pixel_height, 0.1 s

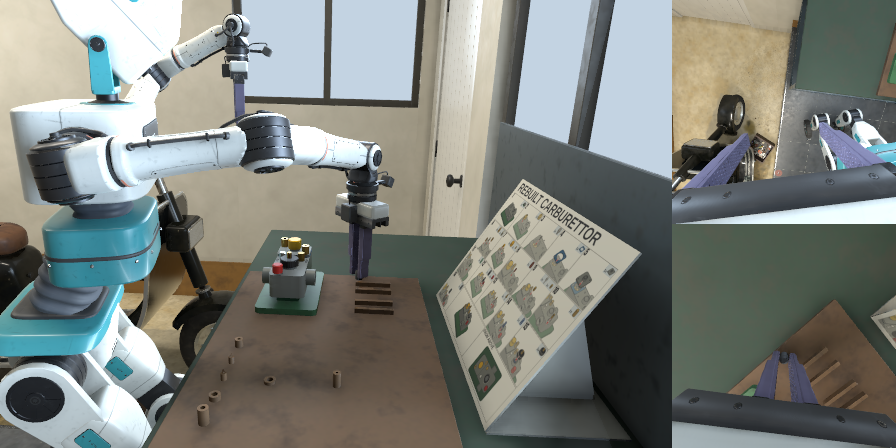R 62 421 1019, 0 100 0, 59 0 -80, 18. L -279 137 1450, 0 100 0, 22 0 -98, 128. Base. Camera 455, 1 29 96, 100 -2 0

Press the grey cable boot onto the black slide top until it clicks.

R358269033500500500494 L239120318 B500500500
